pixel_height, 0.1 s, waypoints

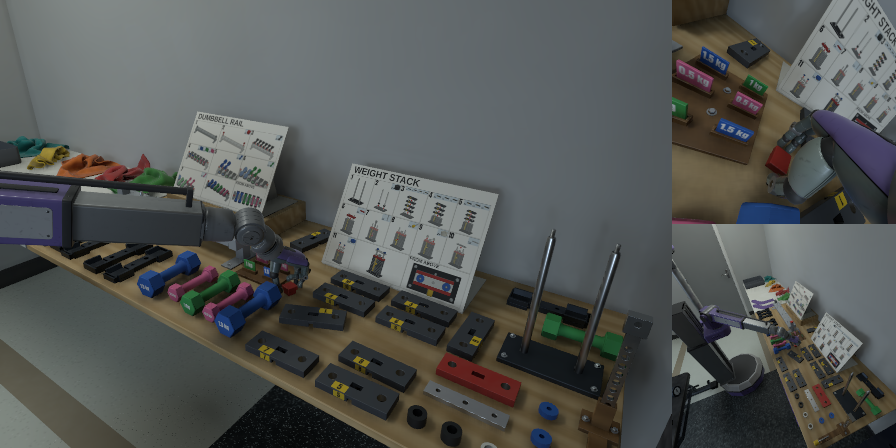R -105 606 957, 0 100 0, 76 0 64, 39, tips 15 20 122, 24 74 123, 6 74 123, -8 32 78, -18 32 70. Base. Camera 630, 1 41 91, 100 -2 0

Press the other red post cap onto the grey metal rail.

R289284025500500500492t500502500i500501500m500499500r500500499l500500501 B500500500
